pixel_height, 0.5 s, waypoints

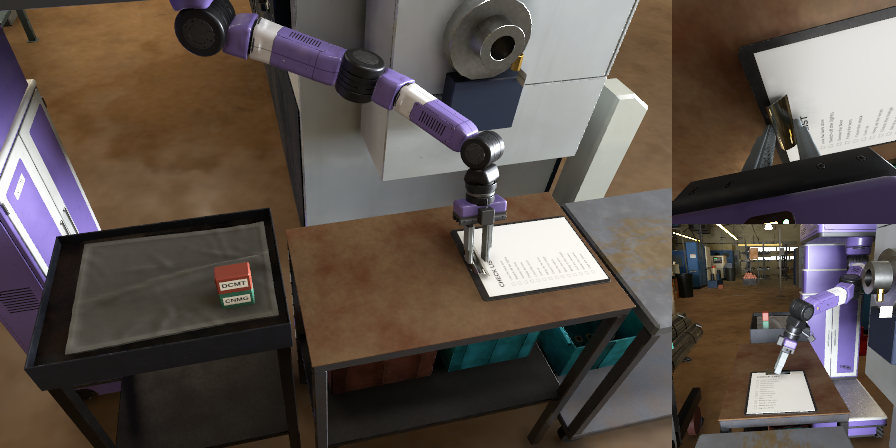R 342 914 814, 7 93 -36, 98 0 19, 30. Camera 938, 0 70 71, 100 -1 0

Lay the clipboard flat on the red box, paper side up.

R468251069500501500470
